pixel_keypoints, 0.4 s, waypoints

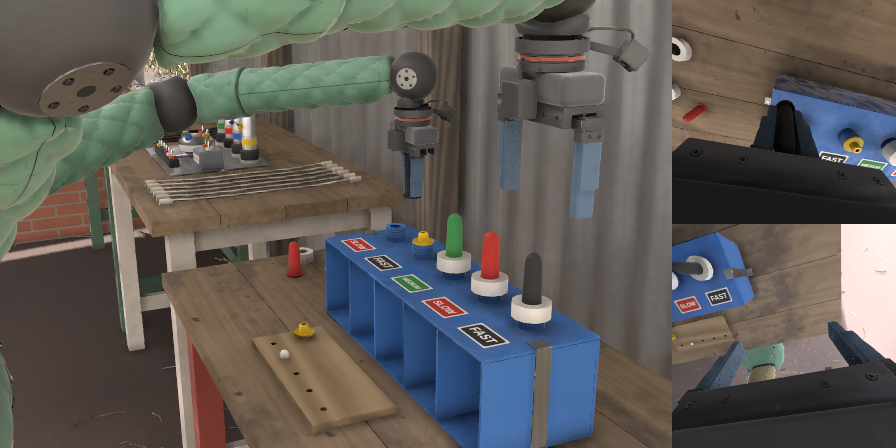R 210 -34 820, 2 96 29, 37 27 -89, 110. L 143 -66 1514, 2 96 29, 37 27 -89, 20. Base. Camera 611, -2 -96 -29

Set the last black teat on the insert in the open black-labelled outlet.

R712270500 L582370435586474438577467436 B500500500
